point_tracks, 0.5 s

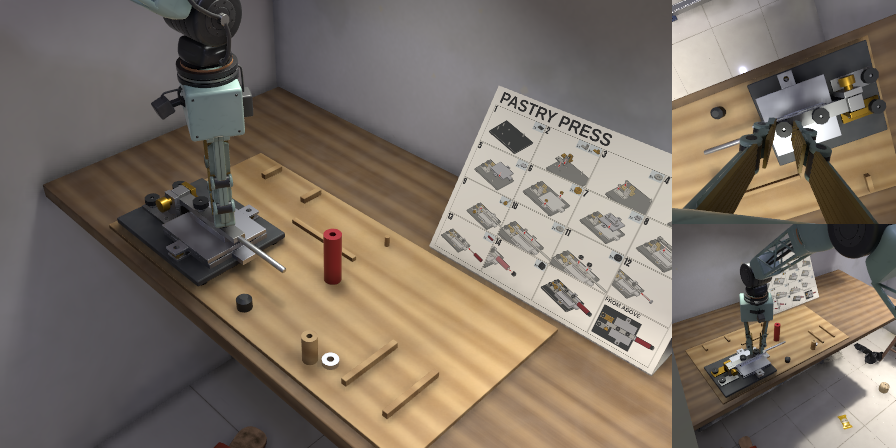R -189 -28 1265, 0 80 60, -27 -58 77, 27. Base. Camera 844, 0 -80 -60
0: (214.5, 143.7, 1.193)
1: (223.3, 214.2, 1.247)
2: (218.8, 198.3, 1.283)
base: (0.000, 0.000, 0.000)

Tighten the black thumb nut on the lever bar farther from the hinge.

0: (214.3, 143.8, 1.193)
1: (217.2, 209.2, 1.258)
2: (224.4, 203.1, 1.272)
